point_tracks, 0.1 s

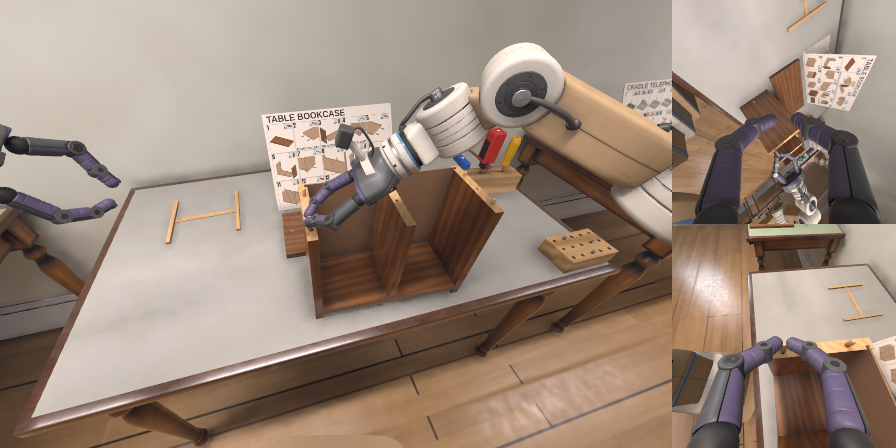R -39 -13 424, -77 48 41, -7 -70 71, 3, tips 0 -10 146, 0 10 146. L -328 -46 376, 42 17 89, 0 -98 19, 16, tips 0 16 146, 0 -16 146. Base. Head 0 44. Camera 588, 0 -72 -70
0: (373.2, 173.2, 0.375)
1: (311.0, 220.1, 0.416)
2: (311.0, 210.4, 0.433)
3: (0.000, -0.010, 0.146)
4: (0.000, 0.010, 0.146)
10: (-36.7, 158.1, 0.269)
11: (106.4, 179.0, 0.380)
12: (102.3, 203.2, 0.373)
13: (0.000, 0.016, 0.146)
14: (0.000, -0.016, 0.146)
base: (0.000, 0.000, 0.000)
head: (-0.002, 0.767)

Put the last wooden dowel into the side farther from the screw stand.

0: (373.1, 174.0, 0.376)
1: (310.9, 220.1, 0.418)
2: (310.9, 211.6, 0.432)
3: (0.000, -0.002, 0.142)
4: (0.000, -0.001, 0.142)
10: (-36.5, 157.9, 0.269)
11: (106.6, 178.8, 0.380)
12: (102.4, 203.3, 0.373)
